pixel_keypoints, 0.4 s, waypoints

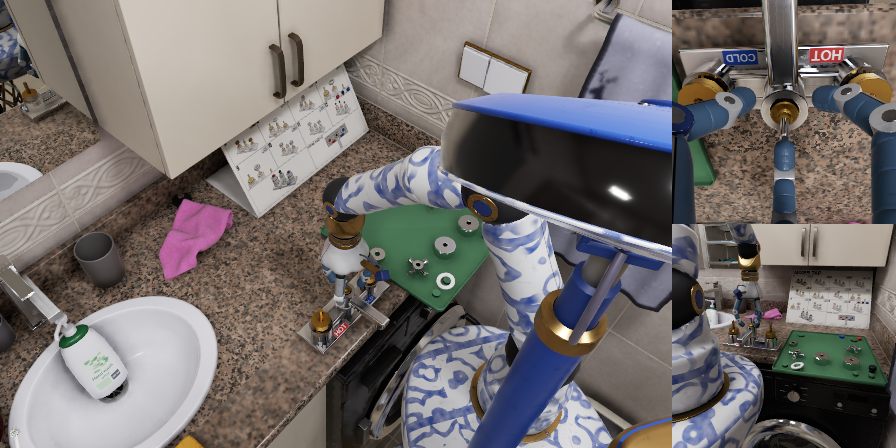R 19 124 1163, 2 66 75, -95 24 -18, 48, tips 0 -32 147, 28 16 147, -27 16 146. Base. Camera 1071, 1 -64 -77

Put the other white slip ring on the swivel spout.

R518507468535560471500574471t500501500i500500500m500500500
